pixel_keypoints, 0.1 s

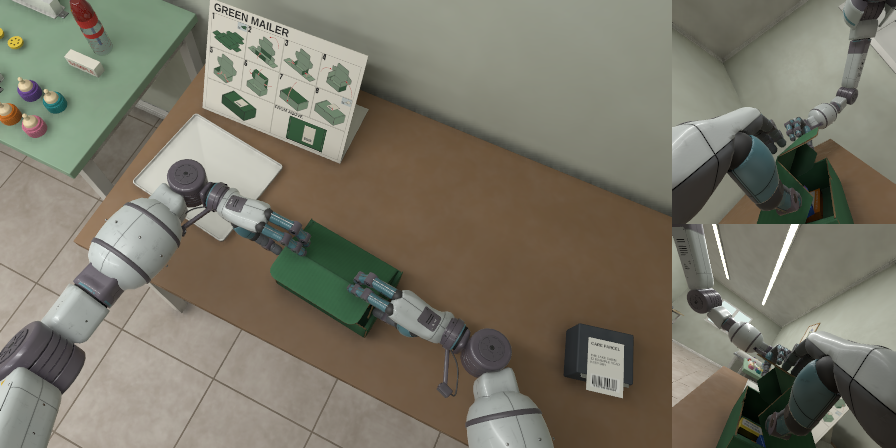R 70 160 1127, -66 -16 73, -51 -62 -60, 80, tips 22 9 153, 29 110 155, 6 109 154. L -105 50 1164, 67 58 46, -62 8 78, 77, tips 21 -9 154, 30 -108 154, 6 -106 154. Base. Camera 1260, 0 -40 -92

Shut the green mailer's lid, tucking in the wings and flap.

R575638500542630499521595502t499500500i501499500m500500500 L406477462430529474464516484t500502499i500501500m500498500 B500500500
